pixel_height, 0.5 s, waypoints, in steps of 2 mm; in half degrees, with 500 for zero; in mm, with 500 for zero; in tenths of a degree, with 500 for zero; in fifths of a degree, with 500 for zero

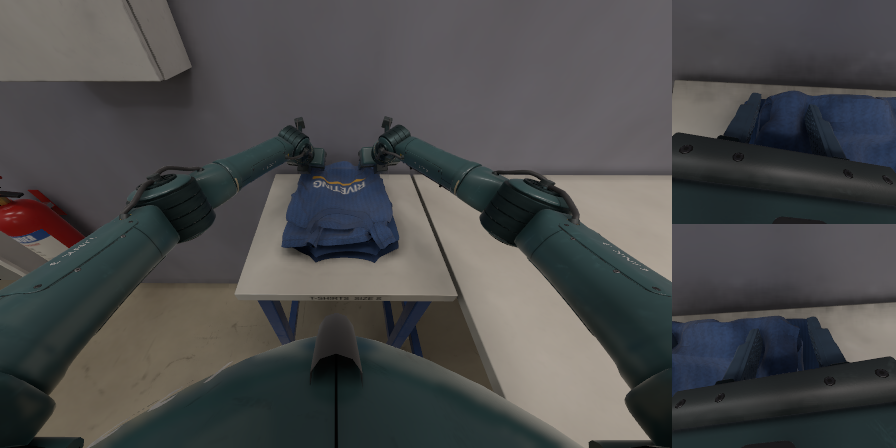R 111 394 651, -13 72 68, 99 2 17, 53. L -75 398 654, 13 72 68, 98 0 -19, 52. Base. Head 0 46. Camera 1287, 0 72 70, 100 0 0

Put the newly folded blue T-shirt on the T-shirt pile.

R380158483502493499500 L303159480502505500500 E500500
